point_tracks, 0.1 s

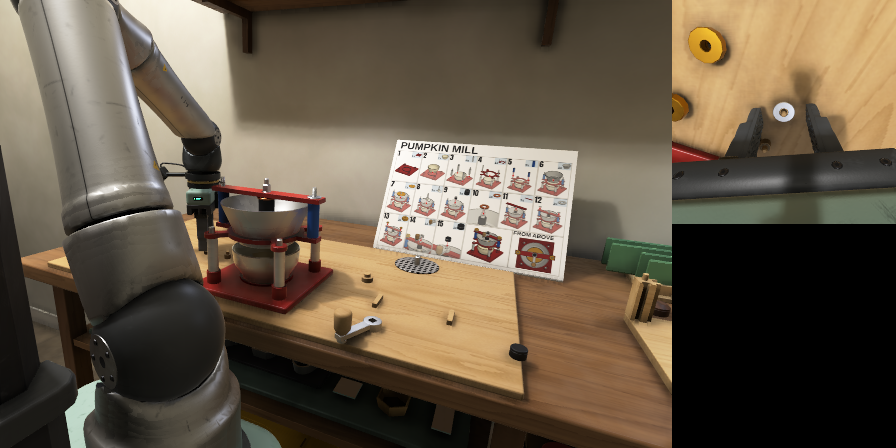R -283 38 831, -4 96 27, -12 -27 96, 44. Base. Camera 1117, 5 -96 -26
0: (202.7, 186.0, 0.799)
1: (202.3, 245.2, 0.801)
2: (208.2, 235.9, 0.862)
base: (0.000, 0.000, 0.000)

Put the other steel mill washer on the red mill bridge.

0: (203.2, 189.3, 0.802)
1: (202.8, 248.3, 0.803)
2: (208.7, 238.9, 0.864)
